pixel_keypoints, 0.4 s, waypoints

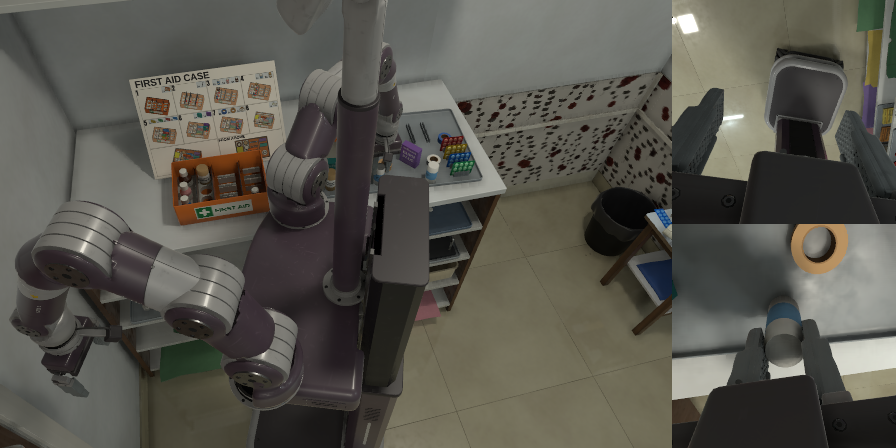R 133 -169 1515, -3 61 79, 97 -16 16, 30. L -479 276 977, -2 61 79, 11 -79 61, 94. Base. Camera 1168, 2 -61 -80

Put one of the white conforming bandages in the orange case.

R549348467538397470552394469 L230670500267669500243752500
